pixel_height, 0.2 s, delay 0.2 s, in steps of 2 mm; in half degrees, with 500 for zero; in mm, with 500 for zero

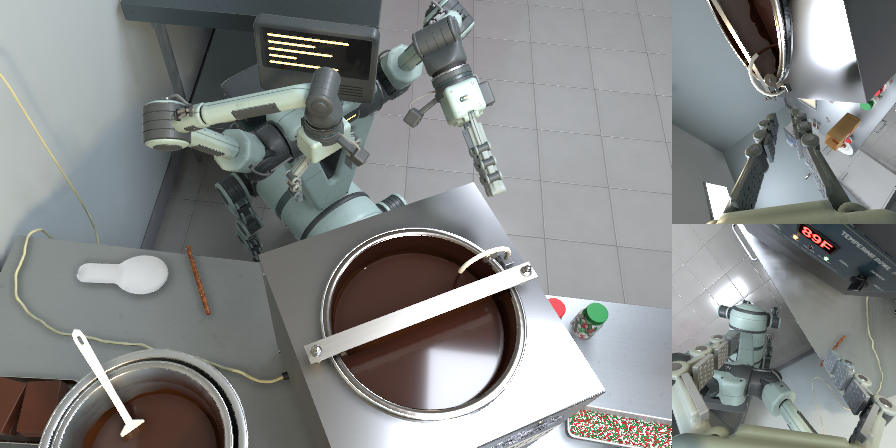R -12 945 672, 0 100 0, -79 0 -62, 116. L 256 771 547, 37 49 -79, 7 83 55, 20. Camera 2200, 1 85 52, 100 -1 0

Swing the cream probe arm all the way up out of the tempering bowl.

R323181627 L470213713496538474500
